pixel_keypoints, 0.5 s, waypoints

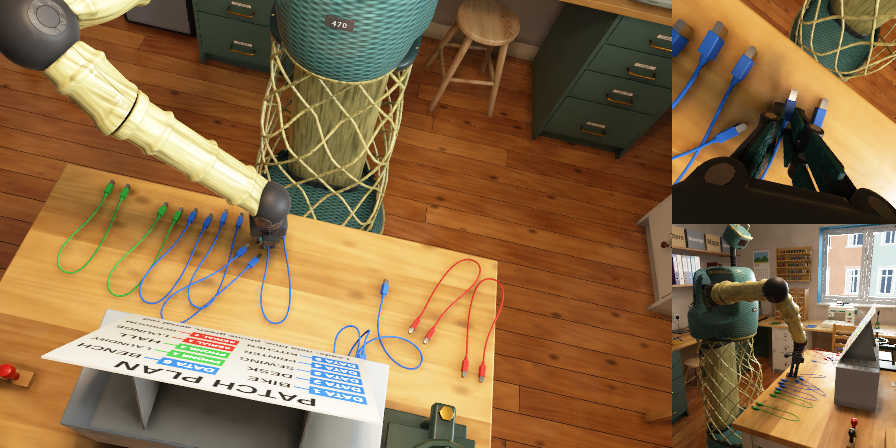R -165 31 1260, -14 31 94, 98 -5 17, 11. Base. Camera 1146, 12 -49 -86

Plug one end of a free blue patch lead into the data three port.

R443489457425520451435517456 B500500500
